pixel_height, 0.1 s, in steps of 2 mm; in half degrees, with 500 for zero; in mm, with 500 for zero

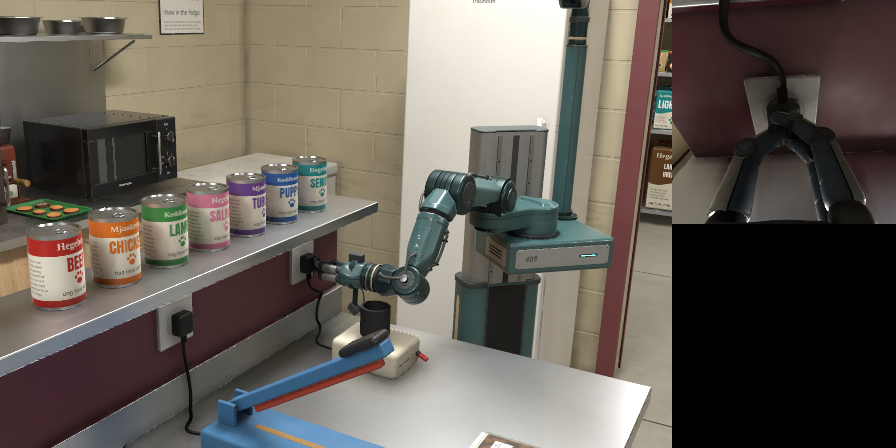R -35 525 1563, -85 0 52, -52 -1 -85, 0, tips 0 9 115, 10 -6 118, -10 -8 118. Camera 1594, 0 27 96, 100 -2 0

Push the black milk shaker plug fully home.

R313264535t500488506i500509506m500510506
